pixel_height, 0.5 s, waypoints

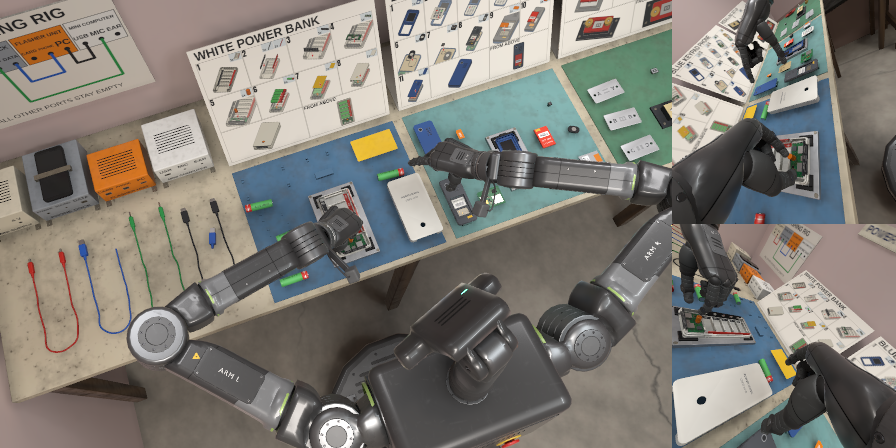R 200 1179 530, -22 97 13, -84 -26 48, 60, tips 15 -4 125, 15 98 126, 6 44 74, -10 40 66, -21 39 60. L 11 1221 389, 0 100 0, -64 0 -76, 10, tips 15 -29 125, 15 -65 126, 6 -43 74, -10 -40 66, -22 -39 59. Base. Camera 1279, -1 94 33, 100 1 0

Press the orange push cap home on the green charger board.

R431174101500500500499t499499499i500500499m500500500r500500500l500500501 L346241047500500500499t500500500i500500500m501500499r500499500l500500500 B500500500
